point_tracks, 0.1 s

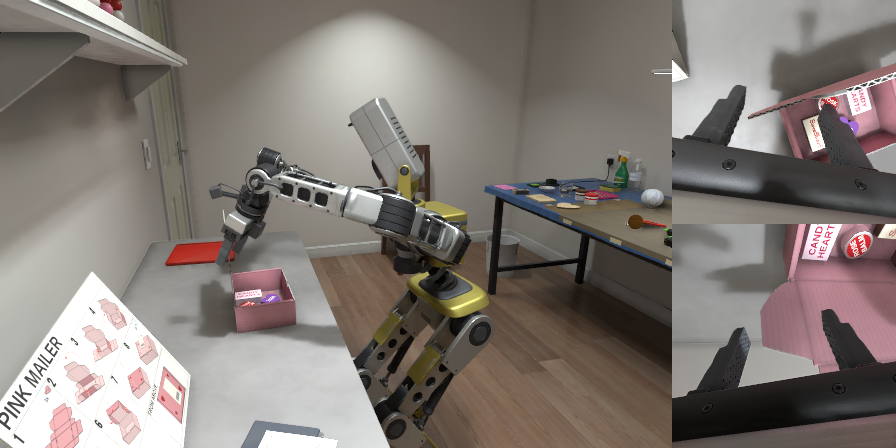R -271 5 1322, -36 93 -1, 57 21 -79, 70. L -250 70 1054, -45 81 39, 26 -30 92, 70. Base. Camera 1390, -2 -96 -29
0: (257.7, 186.8, 1.323)
1: (237.0, 221.6, 1.357)
2: (249.5, 228.1, 1.286)
10: (247.5, 211.3, 1.007)
11: (237.5, 246.2, 1.096)
12: (219.1, 260.1, 1.013)
base: (0.000, 0.000, 0.000)

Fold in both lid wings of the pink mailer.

0: (247.4, 183.1, 1.322)
1: (225.9, 218.5, 1.348)
2: (241.2, 224.4, 1.283)
10: (247.4, 211.5, 1.007)
11: (237.4, 246.4, 1.095)
12: (219.1, 260.3, 1.012)
